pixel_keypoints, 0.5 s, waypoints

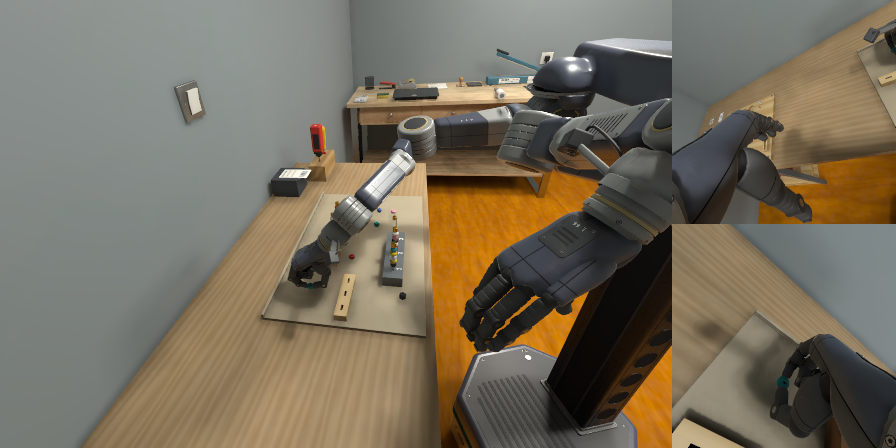R -63 159 812, 8 84 54, -98 -3 19, 4, tips 18 32 106, 19 60 108, 7 43 70, -9 41 62, -22 39 56. L 213 107 380, 8 83 55, 98 -15 8, 96, tips 15 12 123, 21 -106 124, 4 -106 125, -13 -107 122, -28 -104 102. Base. Camera 1402, -8 -83 -55

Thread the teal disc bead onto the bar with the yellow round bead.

R502483522509541523501542518t499501500i500498499m500500501r500500500l500500500 L707507503724620502634646502 B500500500
